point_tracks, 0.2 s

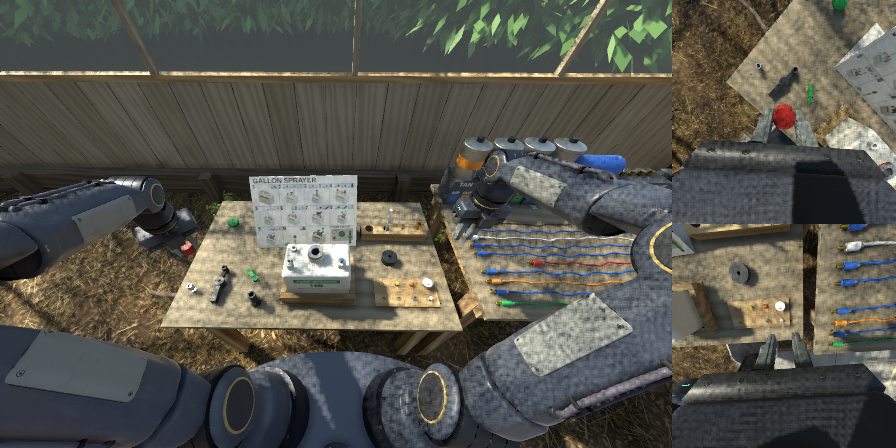R 355 31 625, -1 66 75, 100 1 0, 22. L -402 64 604, -13 52 84, 78 -46 41, 30. Base. Head 0 49. Camera 798, 0 -66 -75
0: (484.2, 202.7, 0.535)
1: (454.8, 233.9, 0.625)
2: (469.9, 234.0, 0.625)
10: (162.9, 223.3, 0.503)
11: (195.4, 242.0, 0.614)
12: (175.9, 251.3, 0.594)
base: (0.000, 0.000, 0.000)
head: (0.000, 0.851)

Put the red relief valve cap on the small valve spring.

10: (189.7, 225.5, 0.518)
11: (213.2, 245.8, 0.623)
12: (205.6, 248.8, 0.617)
